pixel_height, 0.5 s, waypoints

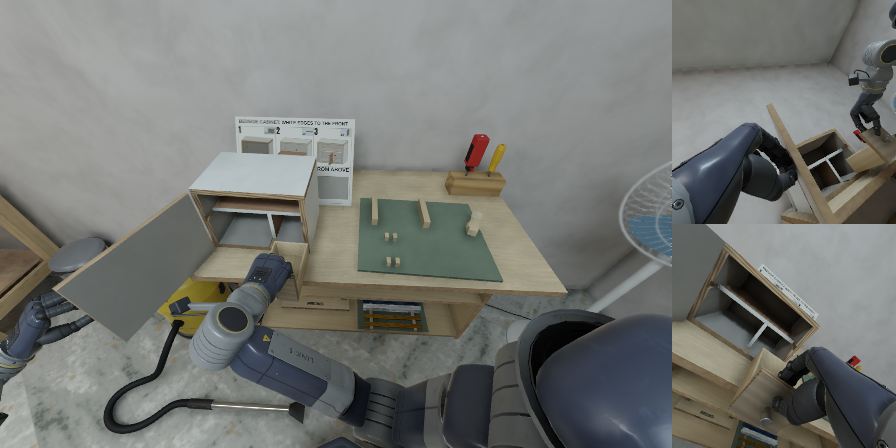R -141 492 341, 7 91 41, 13 -42 90, 9, tips 15 33 124, 24 57 126, 6 58 125, -10 43 56, -22 42 51. L -489 484 275, 67 29 68, -20 96 -22, 8, tips 19 -35 124, 20 -55 125, 4 -59 127, -12 -50 122, -28 -52 109. Base. Head -20 43. Camera 598, 0 68 73, 100 0 0

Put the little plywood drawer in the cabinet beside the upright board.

R264275104501499501491t501516495i498491497m500493497r500500500l500500500 L101302113500500501492t491490496i500506498m501510495r500500500l500499500 B500500500 E501500
